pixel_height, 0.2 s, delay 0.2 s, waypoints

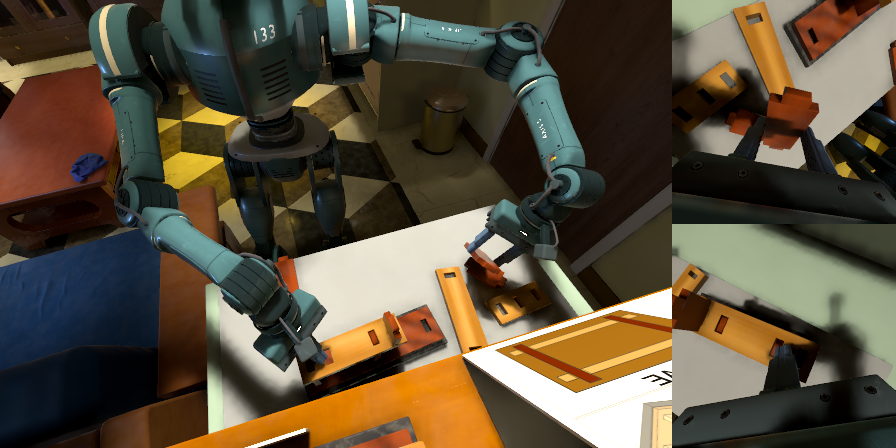R -70 568 115, 35 90 -25, -57 -1 -82, 0. L 276 585 313, -37 93 -6, -82 -30 48, 49. Base. Camera 705, -6 82 57, 100 7 0

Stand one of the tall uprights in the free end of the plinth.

R318356128501499501500 L471269130476518513490 B500500500
